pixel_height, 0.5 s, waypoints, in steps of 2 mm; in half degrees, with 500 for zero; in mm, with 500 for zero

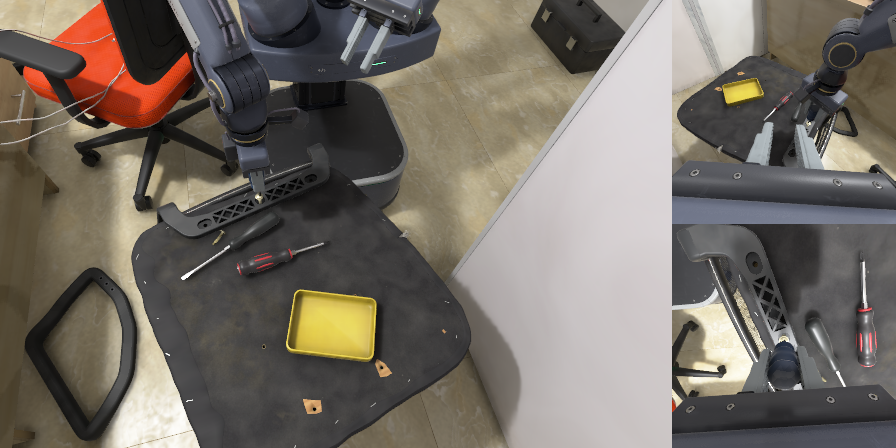R -116 639 480, 0 100 -1, 26 -1 -97, 30. L 59 438 576, -44 57 -69, -85 0 53, 26. Camera 1275, 5 86 51, 100 -6 0

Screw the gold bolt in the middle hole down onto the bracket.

R256178317501631500470 L356059418500500500500
